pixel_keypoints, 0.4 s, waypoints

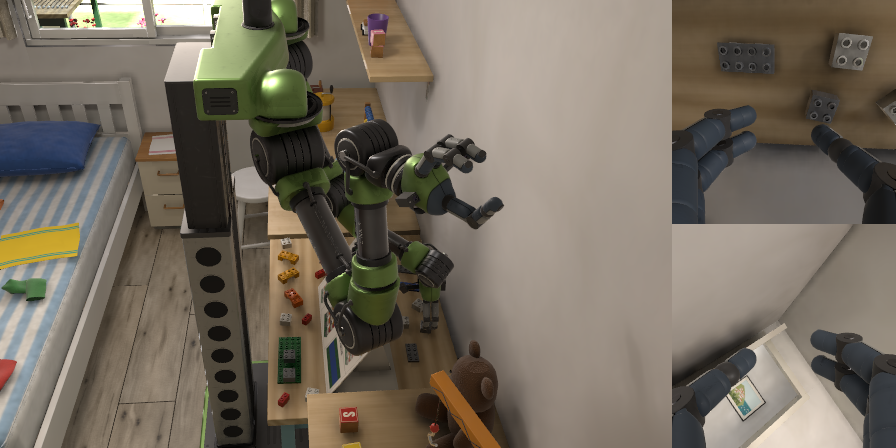R 173 -50 715, 41 4 -91, -50 -82 -26, 44, tips 0 -31 146, 12 29 146, -12 29 146. L 259 263 1670, 4 84 53, 2 -54 84, 44, tips 0 31 145, 12 -30 146, -12 -30 147. Base. Camera 1305, 2 -80 -61

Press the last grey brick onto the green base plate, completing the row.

R588441500654473501630402500t500501499i500500500m500500500 L595589523590621527591648526t500500500i500499500m500500500
